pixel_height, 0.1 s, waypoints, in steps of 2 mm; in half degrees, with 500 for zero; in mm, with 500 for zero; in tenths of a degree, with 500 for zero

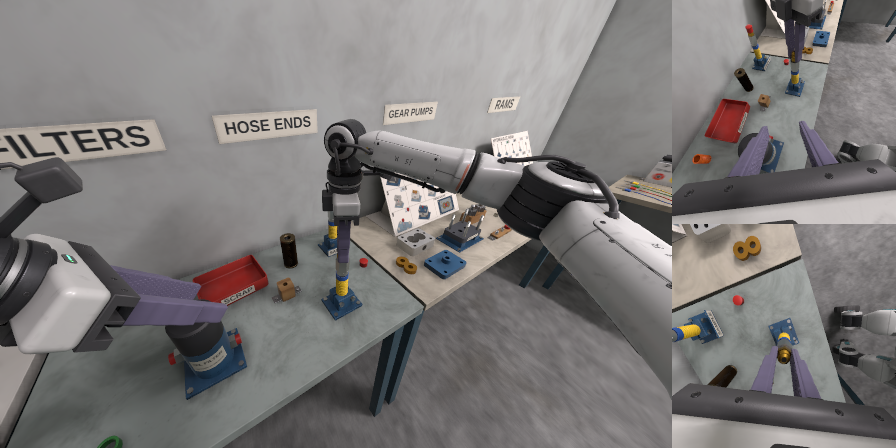R 16 346 413, 0 100 0, 5 0 -100, 24. L -192 265 210, 33 79 51, 84 0 -55, 56. Base. Camera 1329, 0 54 84, 100 0 0

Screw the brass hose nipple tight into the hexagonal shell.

R342252492500500500509 L201300532499499501500 B500500500
